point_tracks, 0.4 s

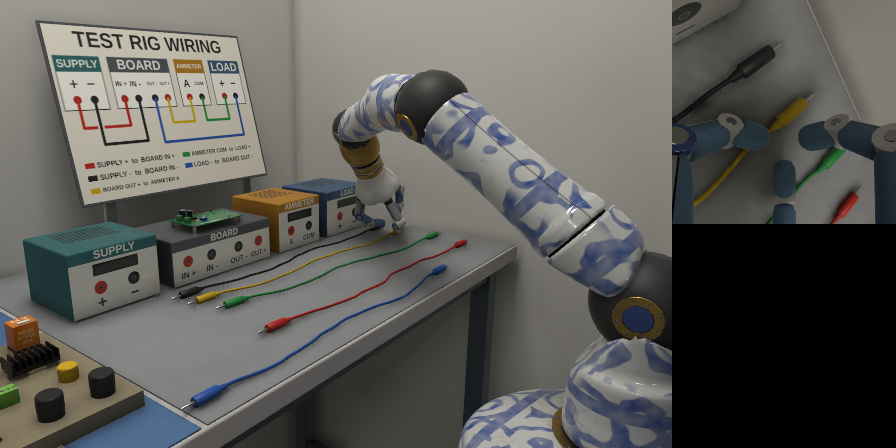R 120 -1 1196, 36 70 62, 93 -22 -29, 26, tips 0 -21 133, 18 10 133, -18 11 133. Base. Camera 323, 0 -97 -25
0: (373.5, 180.3, 1.122)
1: (380.9, 224.7, 1.203)
2: (401.5, 220.0, 1.190)
3: (0.000, -0.021, 0.133)
4: (0.018, 0.010, 0.133)
5: (-0.018, 0.011, 0.133)
base: (0.000, 0.000, 0.000)

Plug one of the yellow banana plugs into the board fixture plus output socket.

0: (374.6, 188.0, 1.140)
1: (382.2, 231.2, 1.221)
2: (402.6, 226.7, 1.207)
